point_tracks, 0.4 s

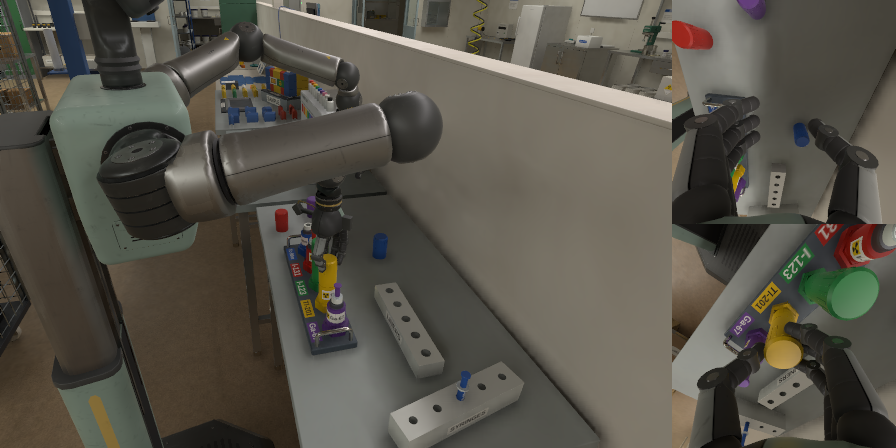R -20 87 982, -3 87 50, 44 -44 79, 36, tips 0 -28 144, 23 10 148, 0 26 146, -23 15 146. L 34 -155 1291, -2 87 50, 96 -13 26, 56, tips 0 38 145, 23 -36 147, 0 -36 147, -23 -36 147. Base. Camera 721, 2 -87 -49
0: (327.4, 215.2, 0.922)
1: (321.2, 264.9, 0.959)
2: (331.8, 253.0, 1.004)
3: (0.000, -0.028, 0.144)
4: (0.023, 0.010, 0.148)
5: (0.000, 0.026, 0.146)
6: (-0.023, 0.015, 0.146)
10: (346.8, 137.6, 1.232)
11: (357.0, 173.1, 1.301)
12: (334.2, 175.5, 1.281)
13: (0.000, 0.038, 0.145)
14: (0.023, -0.036, 0.147)
15: (0.000, -0.036, 0.147)
16: (-0.023, -0.036, 0.147)
base: (0.000, 0.000, 0.000)

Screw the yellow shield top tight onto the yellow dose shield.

0: (327.7, 214.9, 0.921)
1: (320.3, 264.5, 0.958)
2: (333.2, 252.9, 1.002)
3: (0.000, -0.029, 0.144)
4: (0.023, 0.011, 0.148)
5: (0.000, 0.027, 0.146)
6: (-0.023, 0.016, 0.146)
10: (346.7, 137.6, 1.232)
11: (356.8, 173.1, 1.301)
12: (334.2, 175.5, 1.282)
13: (0.000, 0.037, 0.145)
14: (0.023, -0.037, 0.147)
